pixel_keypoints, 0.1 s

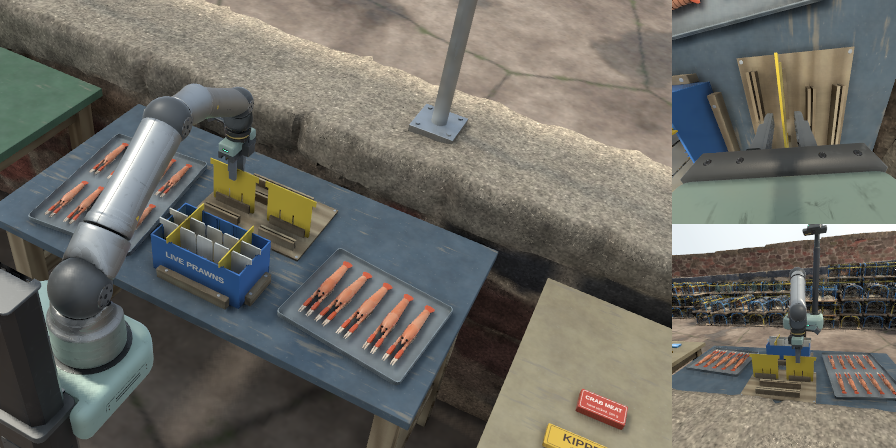R -270 -142 2012, -11 73 67, 46 -56 69, 28. Base. Camera 1401, 11 -74 -67

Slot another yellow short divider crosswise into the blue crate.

R401368501 B500500500
